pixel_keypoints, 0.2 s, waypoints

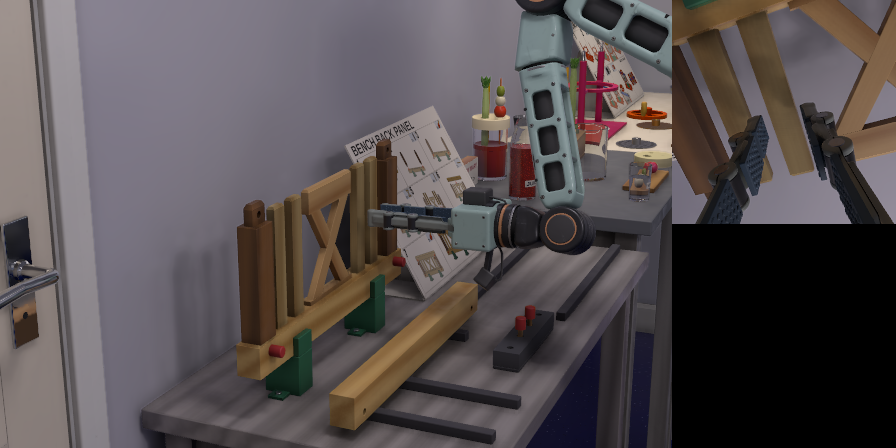R 79 -13 1704, -88 -8 47, -48 21 -85, 34. Base. Camera 1419, -2 -96 -28

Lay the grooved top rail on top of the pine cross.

R619498482562503492542506494 B500500500
